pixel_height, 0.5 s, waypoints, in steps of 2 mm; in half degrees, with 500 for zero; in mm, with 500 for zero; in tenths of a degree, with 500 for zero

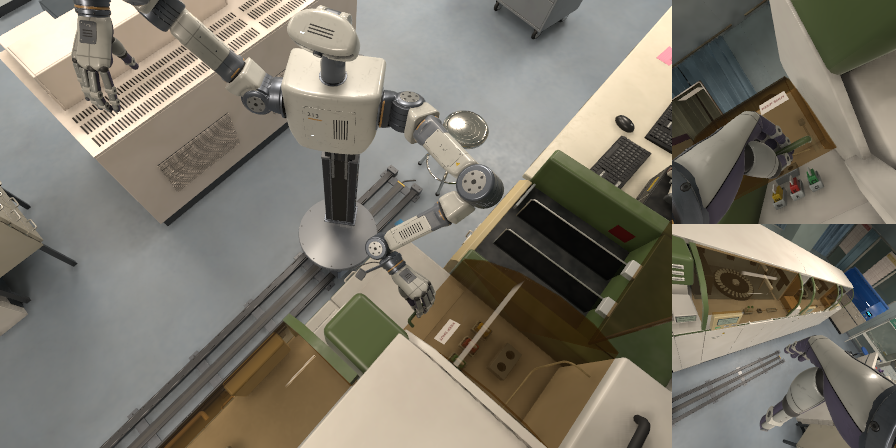R -460 651 620, 0 100 0, -17 0 -99, 96, tips 15 -12 123, 21 106 124, 4 106 125, -13 107 122, -28 104 102. L 230 1154 239, 35 74 -58, -54 66 53, 0, tips 15 -44 123, 23 -51 124, 4 -47 123, -12 -48 120, -25 -58 109. Base. Camera 2374, -1 91 41, 100 1 0

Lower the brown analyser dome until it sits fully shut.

R122084861 L423328551500500501500t504476488i497510495m500503497r500501500l498503499 B500500500
